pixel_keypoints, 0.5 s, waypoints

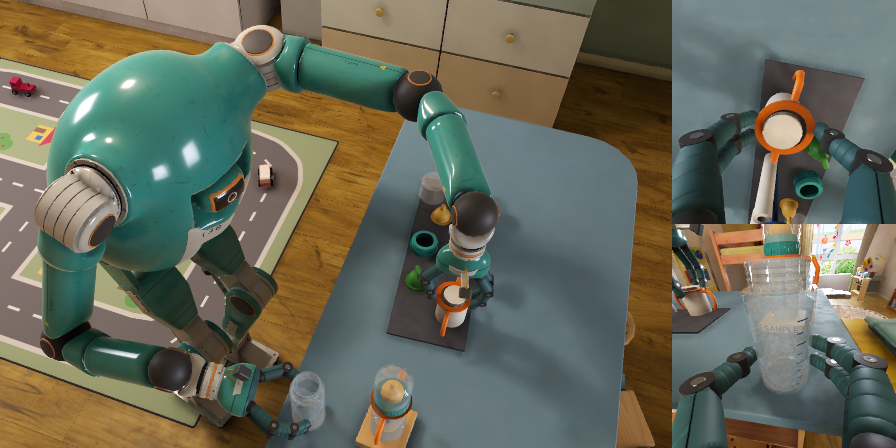R -53 309 1112, 96 27 6, -18 76 -63, 55, tips 0 -37 146, 12 35 147, -12 35 147. L 218 132 1209, 0 63 78, -99 -10 9, 61, tips 0 41 145, 12 -36 147, -12 -38 147. Base. Camera 1893, 0 -63 -77

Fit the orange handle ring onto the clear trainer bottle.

R400738497471741493465788502t500512498i500490499m500490499 L626548500600602499633608501t500487498i500508499m500510499 B500500500
